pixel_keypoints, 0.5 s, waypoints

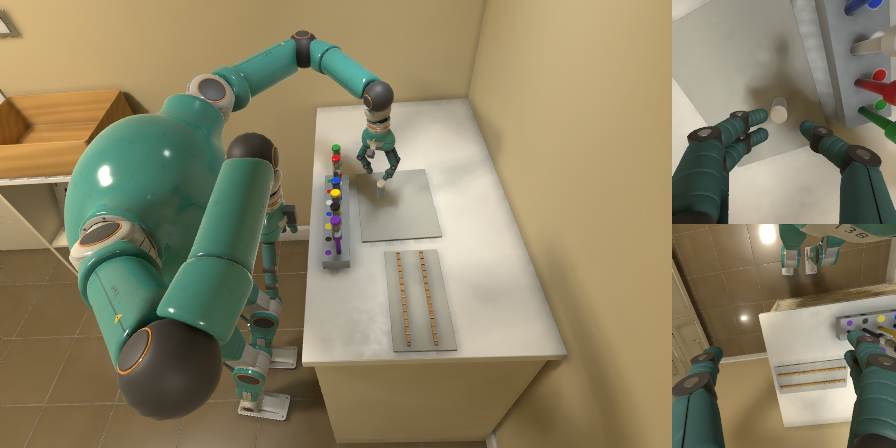R -103 61 748, 7 66 75, 10 -75 65, 126, tips 0 -75 146, 12 74 147, -12 74 147. L 120 -150 1137, 8 66 75, -92 -25 31, 33, tips 0 25 146, 12 -24 147, -12 -24 147. Base. Camera 1670, -7 -66 -75

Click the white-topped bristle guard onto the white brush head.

R432482499 L544377517536425515551429517t500500500i500500500m500500500 B500500500
